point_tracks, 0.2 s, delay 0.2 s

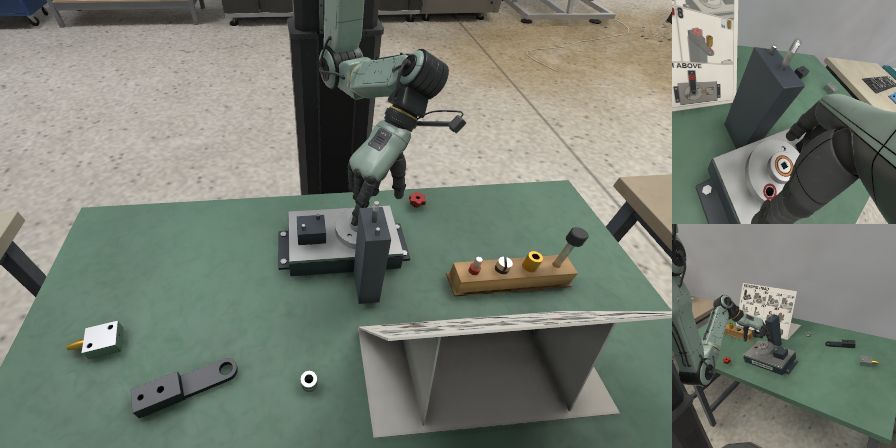R 87 -40 781, 4 72 69, -77 46 -44, 72, tips 20 -6 149, 20 118 150, 7 52 89, -13 49 80. Base. Camera 677, 2 -68 -73
0: (379.4, 154.7, 0.698)
1: (392.6, 194.2, 0.801)
2: (360.6, 213.8, 0.760)
3: (0.020, -0.006, 0.149)
4: (0.020, 0.118, 0.150)
5: (0.007, 0.052, 0.089)
6: (-0.013, 0.049, 0.080)
base: (0.000, 0.000, 0.000)

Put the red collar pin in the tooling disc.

0: (407.5, 139.1, 0.708)
1: (425.3, 188.0, 0.786)
2: (395.4, 202.2, 0.756)
3: (0.020, 0.004, 0.148)
4: (0.020, 0.111, 0.150)
5: (0.008, 0.053, 0.090)
6: (-0.013, 0.048, 0.080)
